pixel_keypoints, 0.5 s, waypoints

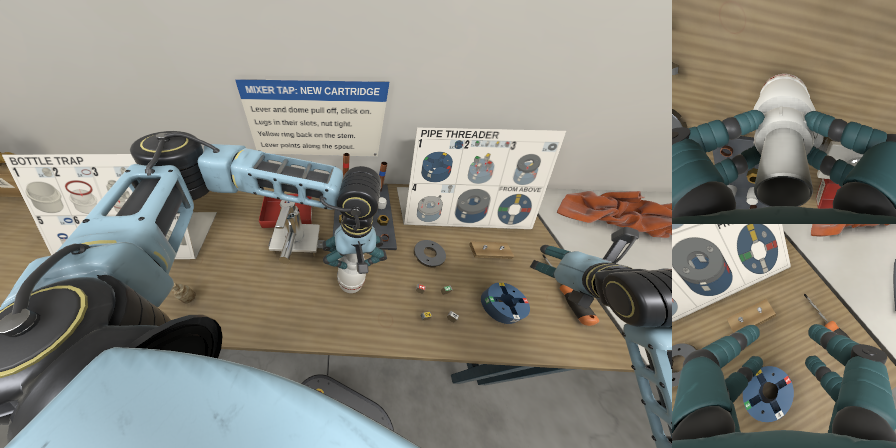R 479 90 478, 39 0 92, 84 42 -35, 46, tips 19 -31 131, 19 31 131, -19 31 131, -19 -31 131. L 41 90 539, 1 64 77, -100 7 -5, 31, tips 19 23 109, 19 -23 110, -19 -23 110, -19 24 110. Base. Head 25 50. Camera 1435, 0 -64 -77

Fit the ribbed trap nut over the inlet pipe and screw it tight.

R760579502705551499738570503t500500500i500500500m500501500r500499500 L519508496504556495528552497t500502502i500497501m500497501r500503501 B500500500 E500500
